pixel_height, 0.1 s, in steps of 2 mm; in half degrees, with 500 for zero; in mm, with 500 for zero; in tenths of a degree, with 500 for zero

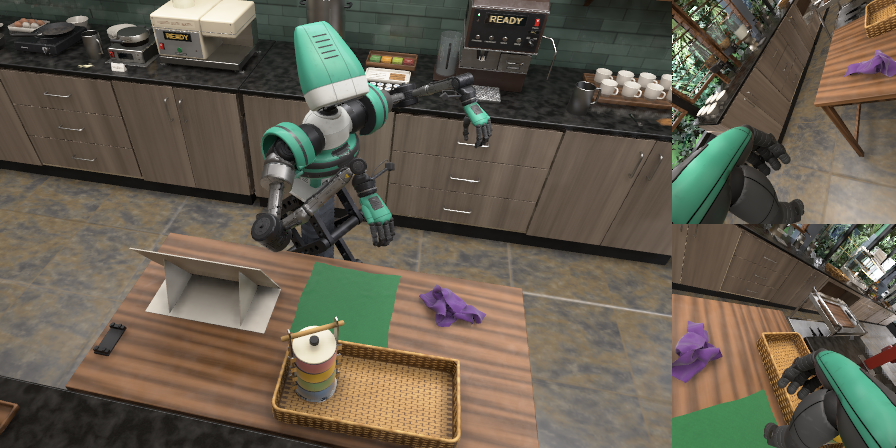R 144 985 1033, 2 100 -4, 52 -4 -86, 44, tips 15 18 125, 21 76 125, 4 76 125, -13 76 122, -28 79 109. L 524 966 1534, 6 100 -4, -51 7 86, 44, tips 15 -17 125, 21 -76 126, 4 -77 125, -13 -76 121, -28 -79 109. Base. Camera 2103, 1 67 74, 100 -1 0

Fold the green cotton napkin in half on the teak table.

R386231545504499502501t500500500r500500500l500500500 L471140569502506501501t500500500m500500500r500500500 B500500500
